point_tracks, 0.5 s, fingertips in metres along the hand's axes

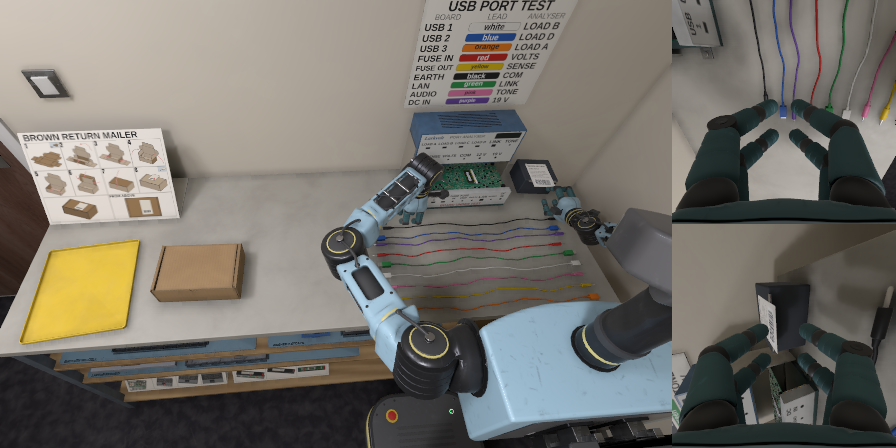R 743 -96 1239, 1 -52 86, -3 85 52, 30, tips 18 -23 131, 19 23 131, -19 23 131, -19 -23 131. L 215 -24 1085, -3 49 87, 4 87 -49, 12, tips 19 14 131, 19 -14 131, -19 -14 131, -19 14 131. Base. Camera 1849, 3 -60 -80
0: (570.5, 212.4, 1.136)
1: (553.9, 188.5, 1.226)
2: (548.9, 201.6, 1.252)
3 thumb: (0.018, -0.023, 0.131)
4 index: (0.019, 0.023, 0.131)
5 middle: (-0.019, 0.023, 0.131)
6 ring: (-0.019, -0.023, 0.131)
10: (415.4, 192.2, 0.981)
11: (407.1, 219.5, 1.078)
12: (405.6, 210.3, 1.093)
13 thumb: (0.019, 0.014, 0.131)
14 index: (0.019, -0.014, 0.131)
15 middle: (-0.019, -0.014, 0.131)
16 ring: (-0.019, 0.014, 0.131)
base: (0.000, 0.000, 0.000)

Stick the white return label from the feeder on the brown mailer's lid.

0: (565.0, 204.5, 1.161)
1: (548.3, 183.3, 1.254)
2: (544.6, 193.2, 1.273)
3 thumb: (0.019, -0.016, 0.130)
4 index: (0.019, 0.013, 0.129)
5 middle: (-0.019, 0.013, 0.129)
6 ring: (-0.019, -0.013, 0.129)
10: (415.4, 192.2, 0.981)
11: (407.1, 219.4, 1.078)
12: (405.6, 210.3, 1.093)
